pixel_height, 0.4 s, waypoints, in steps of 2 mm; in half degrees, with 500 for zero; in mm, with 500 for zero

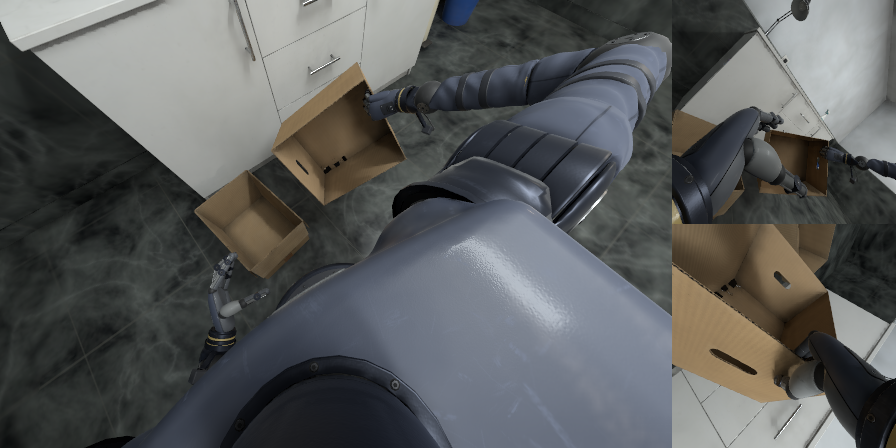R 127 540 642, -14 37 92, -85 43 -31, 0, tips 15 36 124, 21 47 125, 5 49 123, -12 50 122, -27 52 110. L -212 545 80, 70 -7 71, 70 24 -67, 96, tips 15 12 123, 21 -106 124, 4 -106 125, -13 -107 122, -28 -104 102. Camera 1096, 0 93 36, 100 0 0

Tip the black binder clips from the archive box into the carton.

R353084308527477507500t505540478i498479489m500494496r502491495l501495498 L247274275
